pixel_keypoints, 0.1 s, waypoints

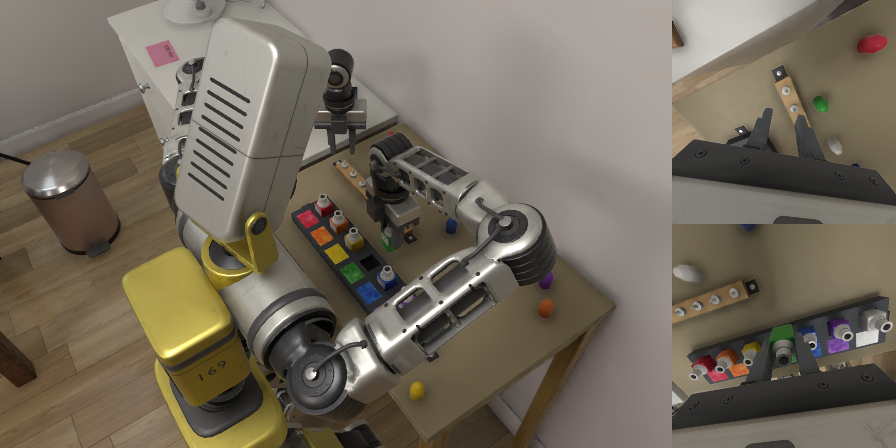R 107 21 1092, 7 64 76, 47 65 -59, 29. L 15 -172 1284, 6 65 75, 99 2 -10, 32. Base. Camera 962, -6 -65 -76

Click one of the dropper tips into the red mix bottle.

R540458506535509504546532507 L504326521516389521496389519 B500500500
